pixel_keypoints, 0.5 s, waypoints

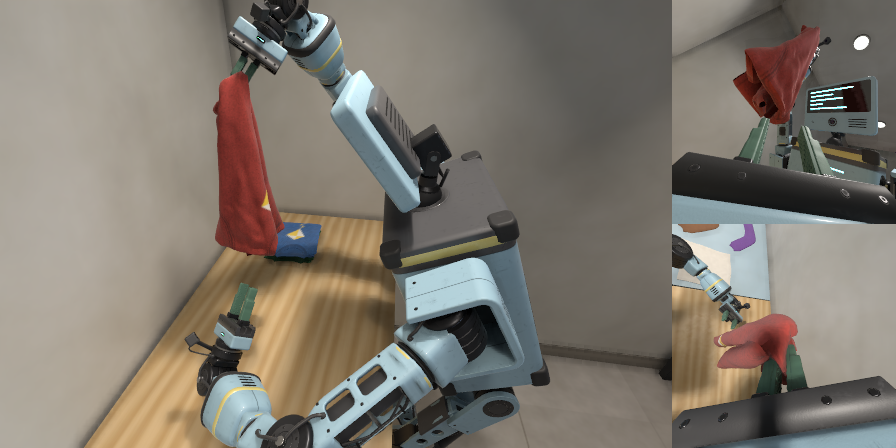R -212 -284 732, -53 85 6, -82 -49 -31, 8. L -209 157 828, 29 -95 15, 61 6 -79, 40. Base. Camera 1650, 1 -84 -54

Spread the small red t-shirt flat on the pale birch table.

R428221500403301499393291501 L399653550410589510408577519 B500500500
